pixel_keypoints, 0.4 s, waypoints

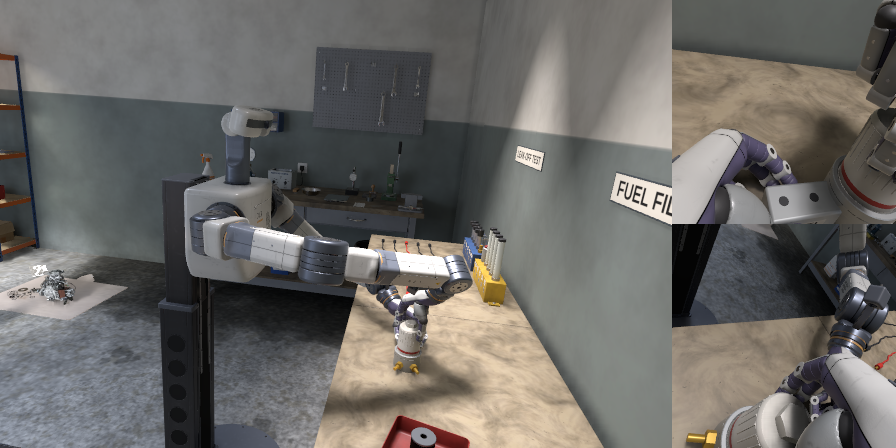R 198 281 1132, -7 97 24, -48 -25 84, 50, tips 14 15 124, 24 80 126, 6 80 125, -10 41 59, -21 40 53. L 207 341 1228, -16 81 -57, -99 -10 13, 28, tips 14 -25 124, 23 -67 125, 5 -68 126, -10 -43 56, -22 -41 51. Base. Camera 1531, 7 -96 -26

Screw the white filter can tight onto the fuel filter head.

R579595499572665504575652497t504535491i498481497m500480495r500501498l500501499 L574619500566676499577678501t504468488i498518494m500516494r500500500l500500500 B500500500
